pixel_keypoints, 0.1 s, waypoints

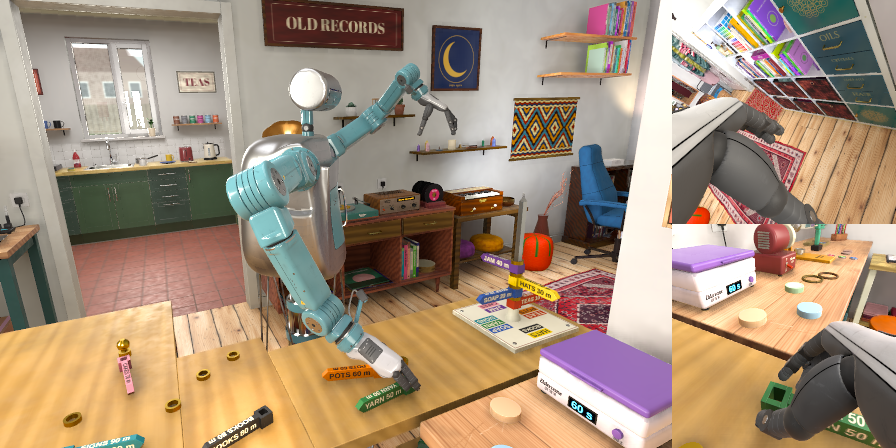R 146 322 823, 55 65 51, 52 21 -83, 25, tips 15 20 125, 15 75 125, 6 44 74. L 360 -329 1413, 3 96 26, -99 0 12, 96, tips 15 12 123, 21 -106 124, 4 -106 125. Base. Camera 559, -3 -96 -26

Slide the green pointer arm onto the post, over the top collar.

R540692504562727499575741506t500506500i500494500m500500501 L600309500 B500500500
